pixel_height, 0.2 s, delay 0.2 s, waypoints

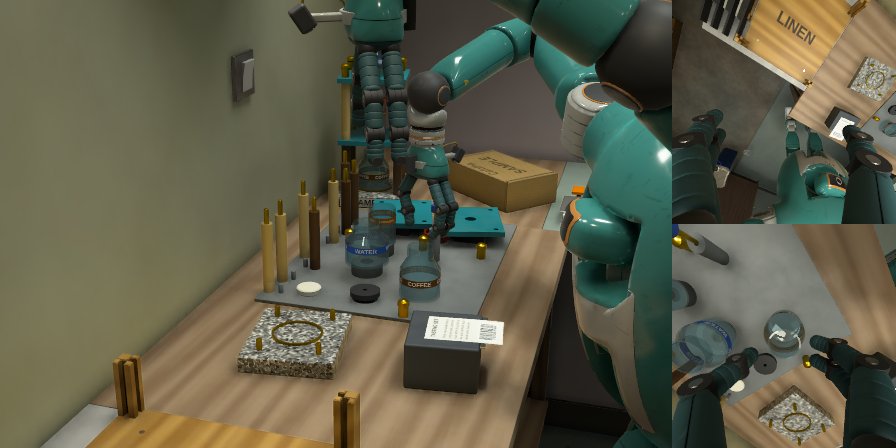R 150 560 1528, -1 100 0, 61 0 -79, 56, tips 0 -37 145, 12 36 146, -12 36 146. L 35 235 919, 0 100 0, -16 0 99, 126, tips 0 75 145, 12 -74 147, -12 -74 147. Base. Camera 703, 0 34 94, 100 1 0

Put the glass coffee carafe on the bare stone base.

R420228133500501500501t500499501i500500500m500500500 L371129469500500500500 B500500500
